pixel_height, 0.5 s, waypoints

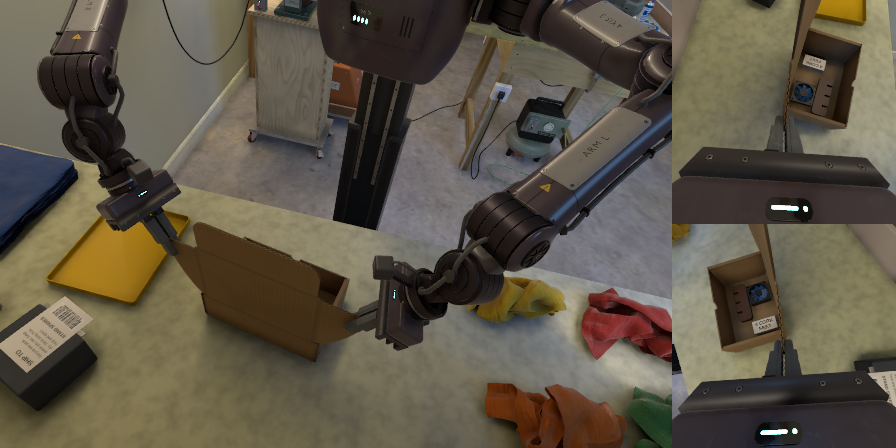R -212 565 429, 48 82 -31, -56 2 -83, 2. L 98 565 305, -56 82 10, 15 -1 99, 2. Base. Camera 741, 9 74 67, 99 -12 0

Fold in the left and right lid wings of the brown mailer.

R198235174492578501498 L349297173494422504498 B500500500
